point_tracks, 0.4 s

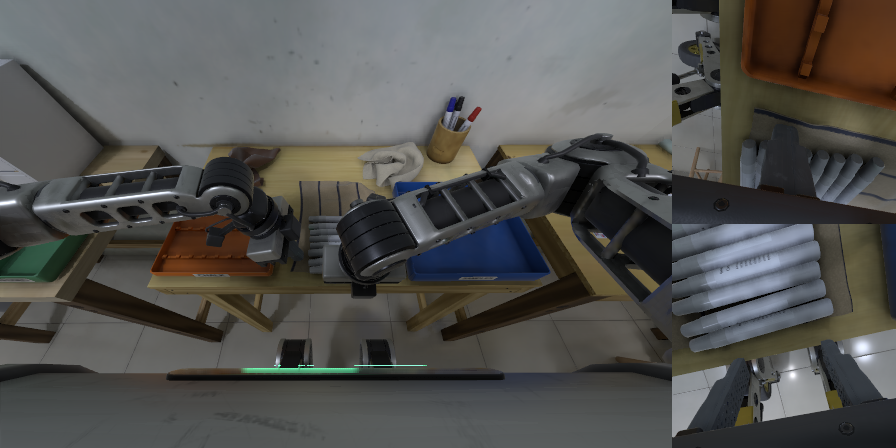R 38 98 412, 0 40 92, 100 0 0, 66. L -81 63 461, 30 53 79, 0 -83 56, 0. Base. Head 0 56. Camera 441, 0 -56 -83
0: (363.0, 259.8, 0.302)
1: (332.1, 276.2, 0.412)
2: (378.9, 276.3, 0.412)
10: (263.9, 222.2, 0.366)
11: (296.3, 249.0, 0.467)
12: (295.4, 257.8, 0.455)
base: (0.000, 0.000, 0.000)
head: (-0.001, 0.980)

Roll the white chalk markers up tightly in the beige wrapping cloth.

0: (347.8, 264.3, 0.315)
1: (321.9, 278.9, 0.425)
2: (367.4, 279.2, 0.424)
10: (253.9, 233.2, 0.365)
11: (295.9, 256.4, 0.460)
12: (294.9, 265.6, 0.449)
head: (-0.003, 0.978)
